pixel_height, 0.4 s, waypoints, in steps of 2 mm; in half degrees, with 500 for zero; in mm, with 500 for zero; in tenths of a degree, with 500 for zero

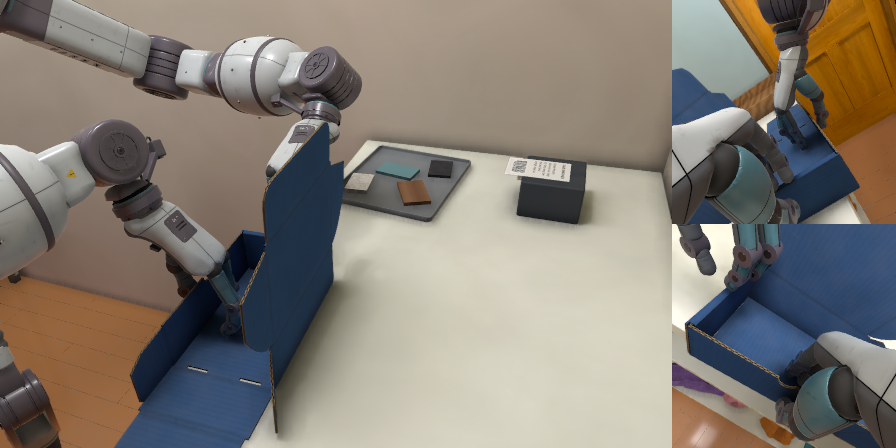R -241 531 646, -22 97 8, 91 24 -35, 42, tips 26 66 146, 30 129 154, 5 128 154. L -95 478 766, -7 97 -22, 31 23 92, 20, tips 22 -37 153, 30 -77 154, 6 -77 153. Base. Camera 1370, -3 53 85, 100 5 0

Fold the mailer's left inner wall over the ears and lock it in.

R191308412503501507501t500502499i500501500m503504501 L291238435503500499503t500500500i500496502m500497503 B500500500
